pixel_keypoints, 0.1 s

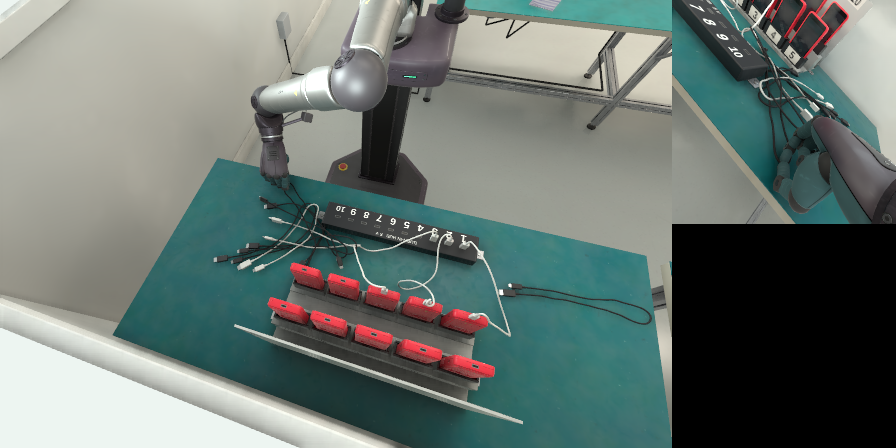R -146 -116 916, 8 53 85, 3 85 -53, 0, tips 17 37 106, 19 50 108, 6 44 63, -10 42 56, -22 41 51. Base. Camera 754, -6 -45 -89

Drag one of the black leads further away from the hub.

R431390497442430497441437497t501510495i502491494m500500500r500500500l500501500 B500500500
